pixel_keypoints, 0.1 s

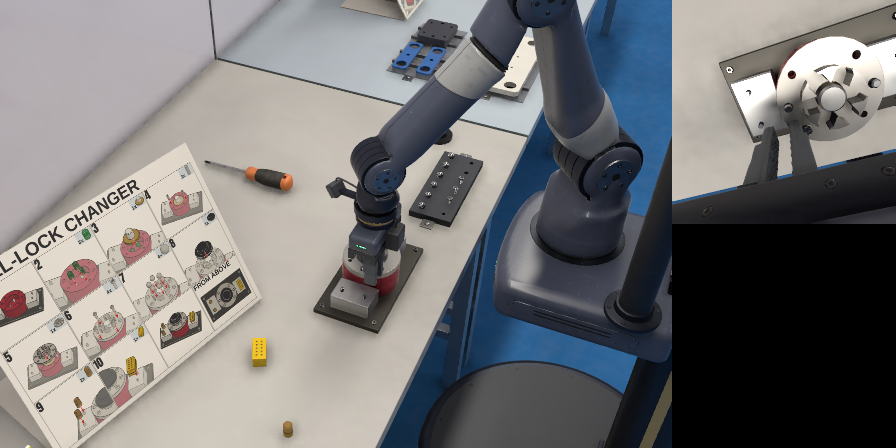R 62 82 1406, 0 75 66, 42 -60 68, 15. Base. Camera 1069, 0 -75 -66

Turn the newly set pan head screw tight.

R534489500528581499537559502 B500500500
